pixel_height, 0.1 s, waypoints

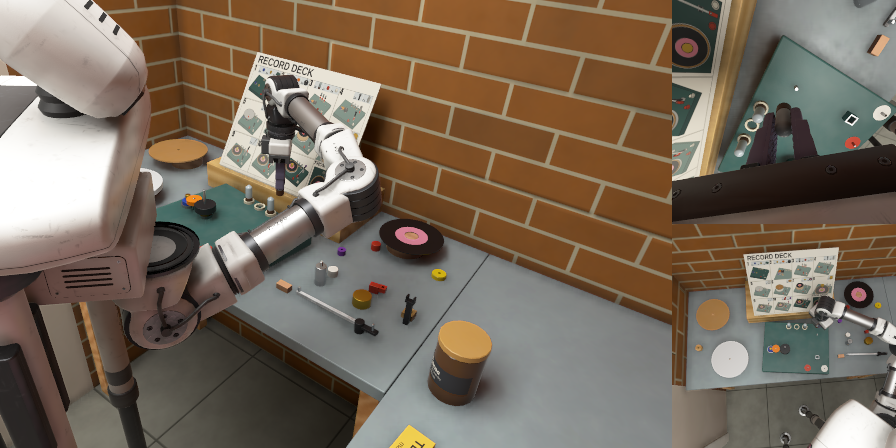R -93 544 1059, 0 100 -1, 2 -1 -100, 17. Base. Camera 719, 4 52 85, 100 -8 0

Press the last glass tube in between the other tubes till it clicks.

R263174162501518500483 B500500500
